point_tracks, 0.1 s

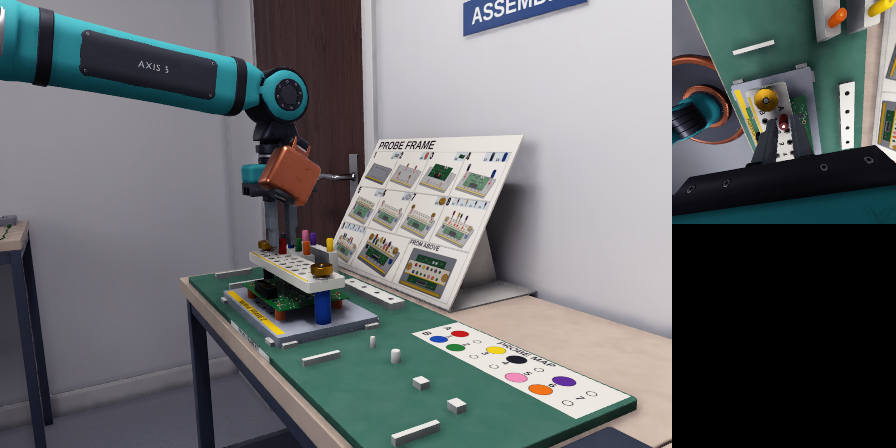R -87 23 845, 3 99 16, 88 -10 46, 18. Camera 265, -3 -99 -16
0: (277.6, 162.9, 0.826)
1: (270.3, 238.4, 0.836)
2: (292.3, 235.7, 0.854)

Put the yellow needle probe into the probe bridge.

0: (277.1, 146.5, 0.824)
1: (269.9, 222.4, 0.834)
2: (291.9, 220.0, 0.851)
